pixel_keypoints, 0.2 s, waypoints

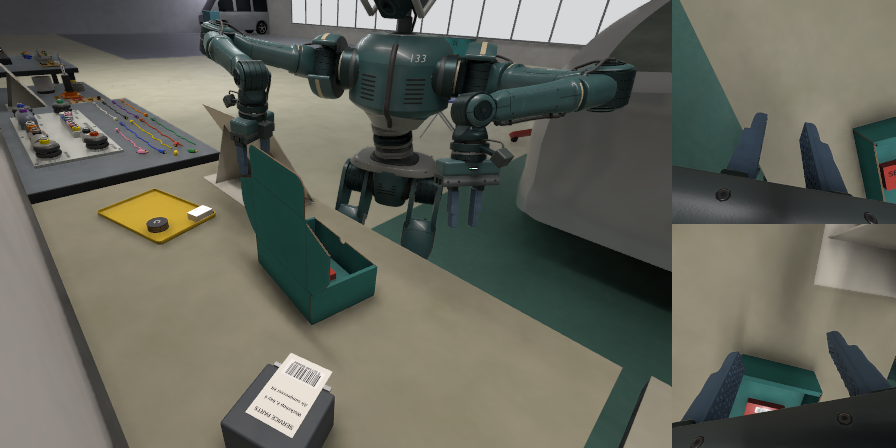R -204 -153 906, -10 81 58, 44 -49 75, 76. L 251 -7 719, 1 96 29, -99 5 -11, 32. Base. Camera 554, 3 -86 -51

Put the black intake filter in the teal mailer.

R399338508387416509416399503 L630402500 B500500500
